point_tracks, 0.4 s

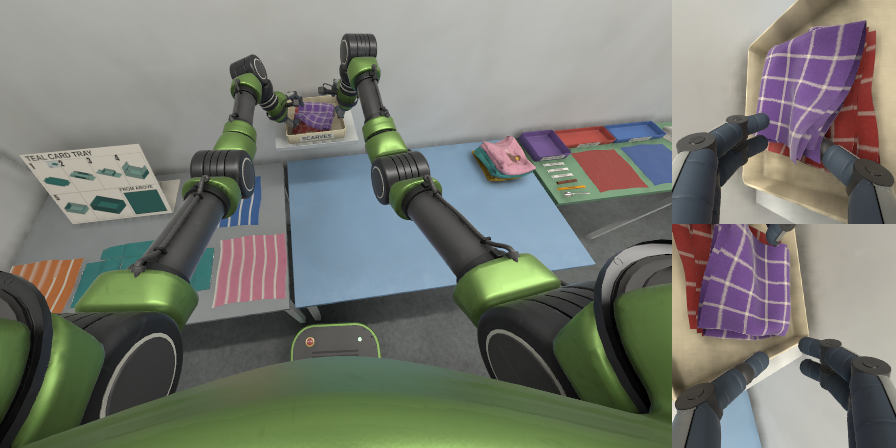R 4 -423 812, -23 -29 93, -3 -95 -31, 27, tips 0 -23 146, 12 22 147, -12 22 147. L -135 -409 856, 46 -29 84, 1 95 33, 28, tips 0 23 146, 12 -22 147, -12 -22 147. Base. Camera 1672, 0 -47 -88
0: (345.9, 92.4, 0.701)
1: (336.5, 107.6, 0.819)
2: (336.1, 92.3, 0.805)
3: (0.000, -0.023, 0.146)
4: (0.012, 0.022, 0.147)
5: (-0.012, 0.022, 0.147)
10: (275.7, 106.1, 0.756)
11: (298.2, 117.3, 0.864)
12: (297.4, 102.7, 0.849)
13: (0.000, 0.023, 0.146)
14: (0.012, -0.022, 0.147)
15: (-0.012, -0.022, 0.147)
base: (0.000, 0.000, 0.000)

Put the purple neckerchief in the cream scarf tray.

0: (353.2, 92.2, 0.686)
1: (337.0, 107.5, 0.799)
2: (336.4, 91.7, 0.784)
5: (-0.012, 0.022, 0.146)
10: (277.4, 105.5, 0.747)
11: (295.3, 117.3, 0.863)
12: (294.1, 102.6, 0.847)
